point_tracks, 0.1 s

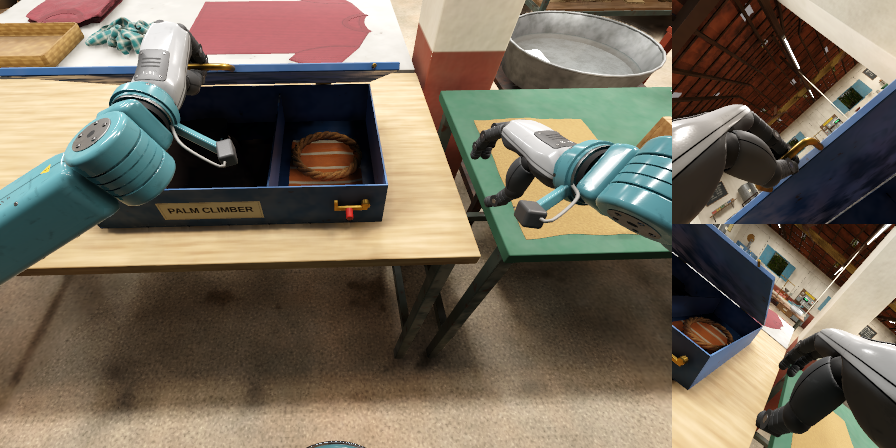R 220 -71 481, -13 29 95, -8 -96 28, 60, tips 15 9 124, 21 84 125, 4 84 125. L -194 -222 467, -2 -32 95, 2 95 32, 0, tips 16 -43 123, 21 -49 125, 7 -44 122. Base. Head 0 52. Camera 548, 0 -61 -79
0: (546.3, 128.8, 0.367)
1: (491.0, 200.2, 0.470)
2: (479.8, 149.9, 0.492)
3: (0.015, 0.009, 0.124)
4: (0.021, 0.084, 0.125)
5: (0.004, 0.084, 0.125)
10: (156.5, 51.5, 0.353)
11: (199.1, 74.2, 0.470)
12: (197.0, 58.7, 0.464)
13: (0.016, -0.043, 0.123)
14: (0.021, -0.049, 0.125)
15: (0.007, -0.044, 0.122)
base: (0.000, 0.000, 0.000)
head: (0.000, 0.909)

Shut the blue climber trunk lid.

0: (547.2, 129.3, 0.366)
1: (491.5, 200.7, 0.469)
2: (480.3, 150.1, 0.491)
5: (0.004, 0.085, 0.125)
10: (158.5, 72.6, 0.355)
11: (200.4, 90.1, 0.472)
12: (198.4, 74.9, 0.466)
13: (0.021, -0.079, 0.101)
14: (0.017, -0.021, 0.108)
15: (0.005, -0.038, 0.117)
